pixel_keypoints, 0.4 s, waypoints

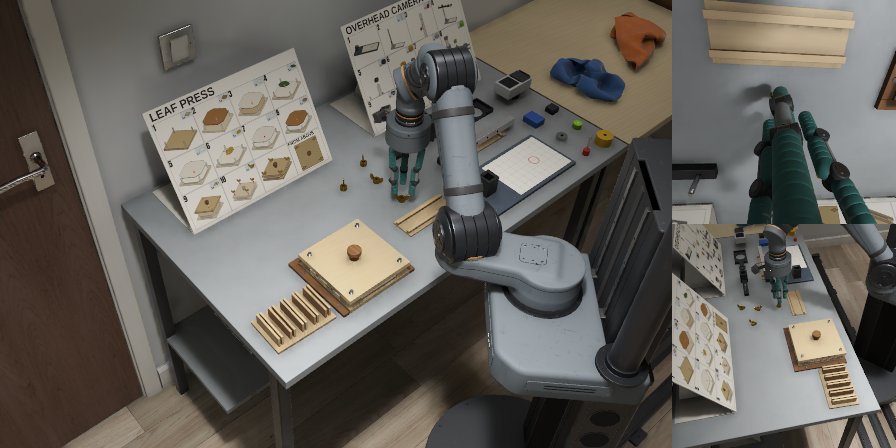R 161 -92 1791, 0 71 70, -5 70 -71, 31. Base. Camera 2057, 1 -71 -71

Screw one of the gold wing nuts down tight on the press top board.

R567401517565446516564467517 B500500500
